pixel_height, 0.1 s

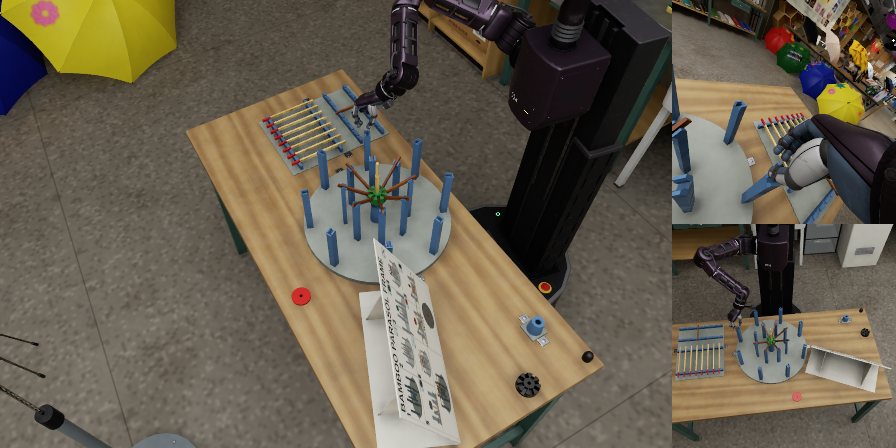R 20 1102 1153, -8 98 -16, -90 0 44, 14, tips 13 26 104, 20 53 106, 6 53 106, -8 34 55, -18 33 50. Base. Camera 1310, -5 81 59, 100 6 0

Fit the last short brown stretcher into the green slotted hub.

R360116184497513501499t500499500m500500500r500500499l501500499 B500500500
